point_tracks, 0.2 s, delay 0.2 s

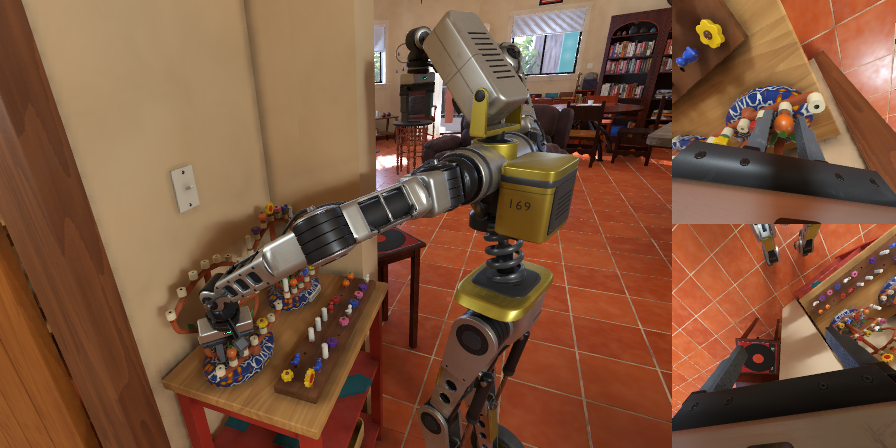R 247 -329 1099, 6 92 38, -72 30 -62, 110. L -248 306 859, -5 81 59, -91 20 -35, 32. Base. Camera 1456, -6 -92 -38
0: (417.2, 72.3, 1.054)
1: (428.0, 112.6, 1.140)
2: (403.1, 117.4, 1.059)
10: (223.9, 319.1, 0.788)
11: (219.4, 355.5, 0.849)
12: (241.6, 348.3, 0.868)
base: (0.000, 0.000, 0.000)

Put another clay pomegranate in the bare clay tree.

10: (223.4, 316.9, 0.783)
11: (217.2, 354.2, 0.844)
12: (242.9, 346.0, 0.865)
